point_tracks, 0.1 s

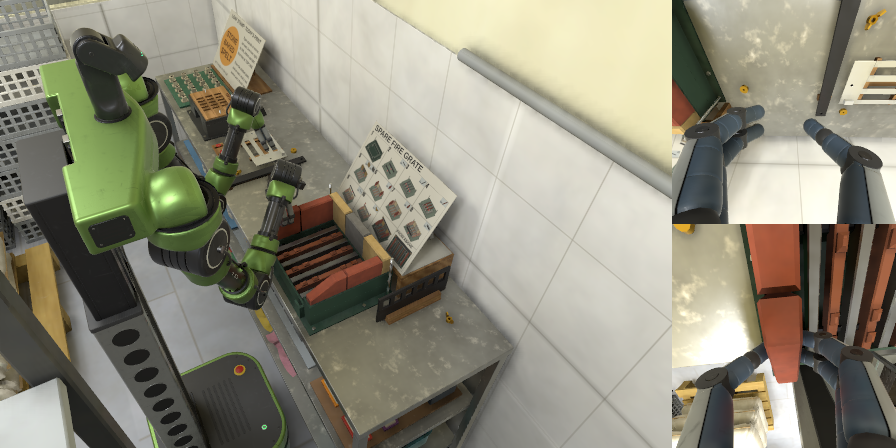R -174 -20 1585, 1 74 67, 49 58 -65, 24, tips 0 -21 145, 12 21 146, -12 20 146. L -244 -290 1694, 26 60 76, -39 -65 65, 43, tips 0 30 145, 12 -29 146, -12 -29 146. Base. Camera 1247, 1 -70 -71
0: (278.7, 188.4, 1.504)
1: (279.3, 213.2, 1.599)
2: (284.9, 221.0, 1.570)
3: (0.000, -0.021, 0.145)
4: (0.012, 0.021, 0.146)
5: (-0.012, 0.020, 0.146)
10: (252.2, 114.3, 1.603)
11: (263.1, 135.7, 1.715)
12: (268.3, 145.4, 1.674)
13: (0.000, 0.030, 0.145)
14: (0.012, -0.029, 0.146)
15: (-0.012, -0.029, 0.146)
base: (0.000, 0.000, 0.000)

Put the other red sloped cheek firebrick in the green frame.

0: (278.6, 189.3, 1.507)
1: (280.2, 215.3, 1.597)
2: (283.9, 220.5, 1.578)
3: (0.000, -0.001, 0.138)
4: (0.012, 0.004, 0.140)
5: (-0.012, 0.003, 0.139)
10: (252.2, 114.3, 1.603)
11: (263.0, 135.7, 1.715)
12: (268.3, 145.4, 1.674)
